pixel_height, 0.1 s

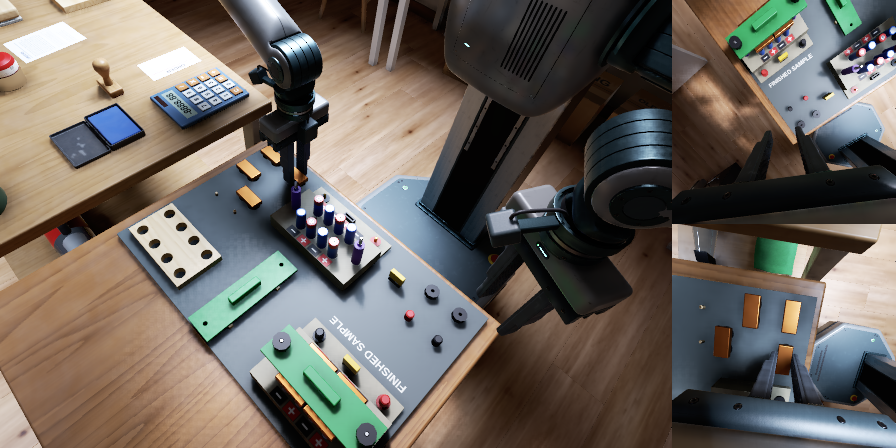R -34 636 569, 0 100 0, 71 0 71, 25. L 246 464 206, 0 100 0, -31 0 95, 42. Camera 662, 7 82 57, 100 -8 0

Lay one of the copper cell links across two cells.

R295161059500500500475 L498306198
